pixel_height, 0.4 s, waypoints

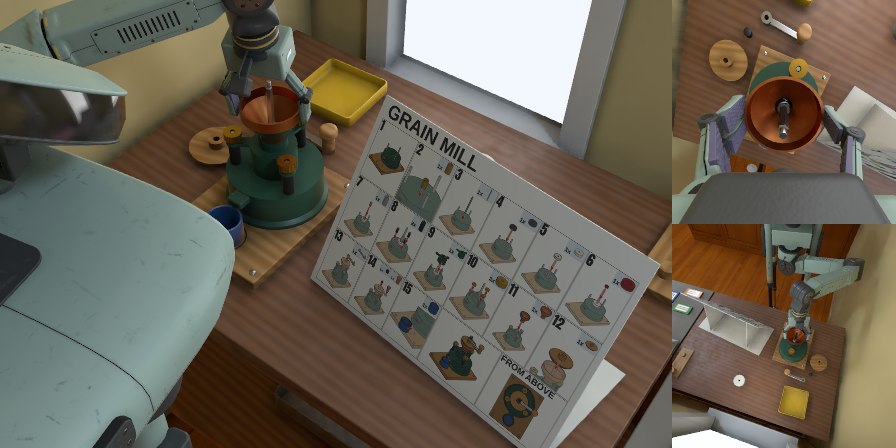R -100 810 996, 6 98 20, 95 0 -30, 91. Base. Camera 1004, 0 73 68, 100 1 0

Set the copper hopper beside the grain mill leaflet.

R267033328500501500494 B500500500
